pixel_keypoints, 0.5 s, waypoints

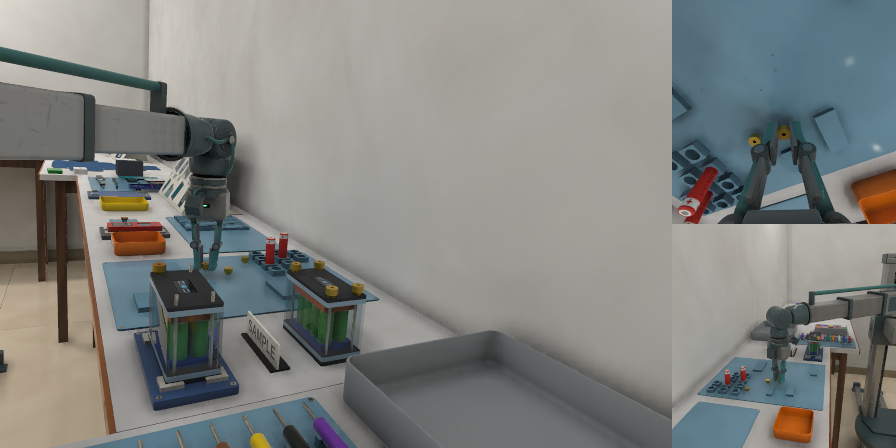R -243 70 864, -9 98 19, -99 -8 -7, 14. Base. Camera 1086, 9 -98 -19

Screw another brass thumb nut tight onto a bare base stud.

R375412370379521375366520372 B500500500
